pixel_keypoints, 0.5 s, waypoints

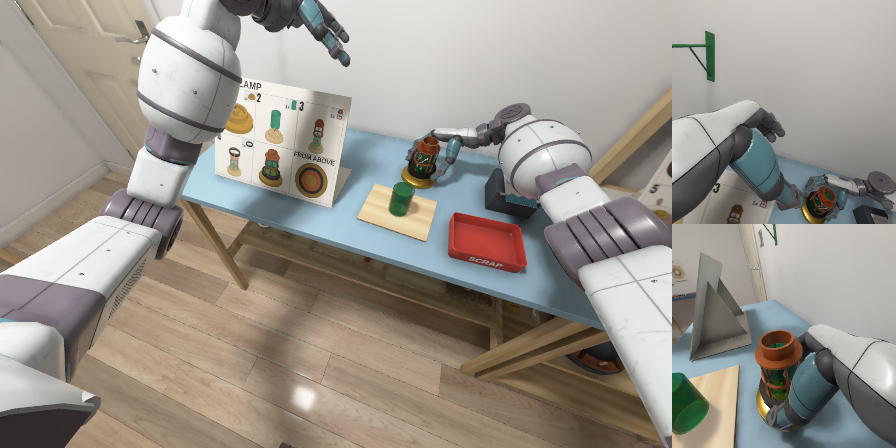R 279 -186 816, -55 72 43, -54 -69 47, 84, tips 21 6 153, 33 110 154, 8 110 154. L 12 -392 566, 76 39 52, 3 78 -63, 99, tips 21 2 153, 30 -118 155, 6 -118 154. Base. Camera 569, 0 -62 -78

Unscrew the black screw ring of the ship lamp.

R618370480593432488578395509t501492500i500507500m501507500 L459168499505249503503224496t500500500m500501500 B500500500
